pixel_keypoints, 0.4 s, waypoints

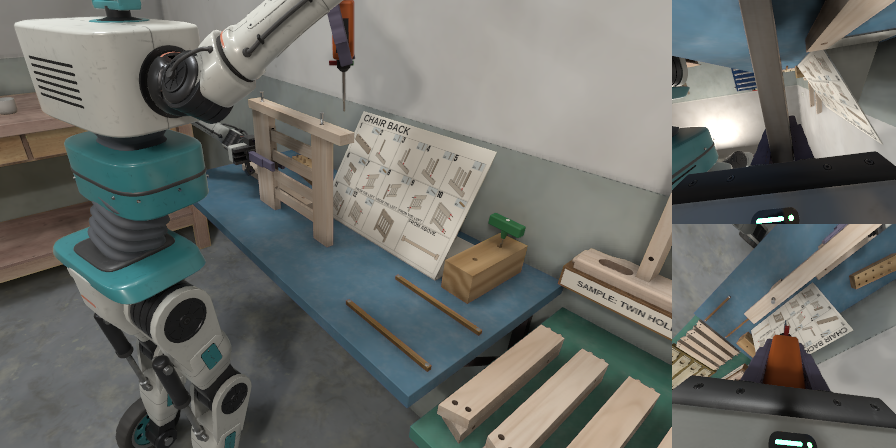R 23 -349 885, 26 84 48, 14 -52 84, 42. L -163 -161 1157, 61 38 -69, 79 -29 54, 20. Base. Camera 563, 1 -87 -49

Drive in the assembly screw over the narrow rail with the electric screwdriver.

R485139461499236463501232458 L420393501443409496436412505
